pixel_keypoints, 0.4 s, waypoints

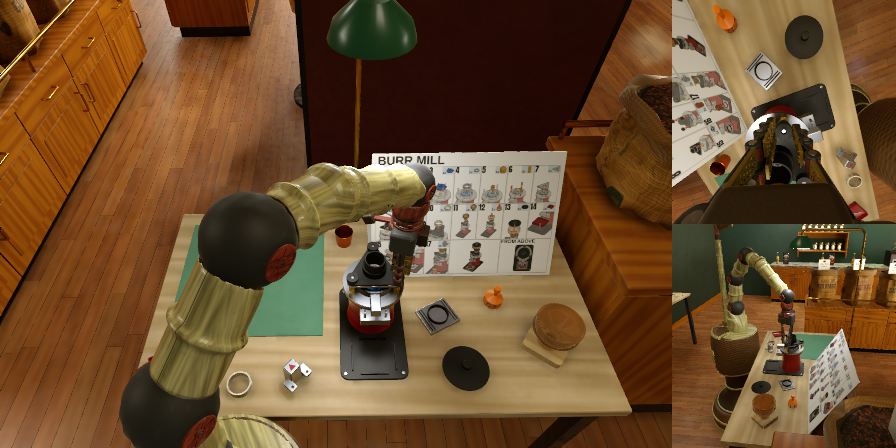R 146 114 1034, 1 67 74, -29 71 -64, 26. Base. Camera 1084, -1 -67 -75

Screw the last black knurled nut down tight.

R567522500568568491555575510 B500499500
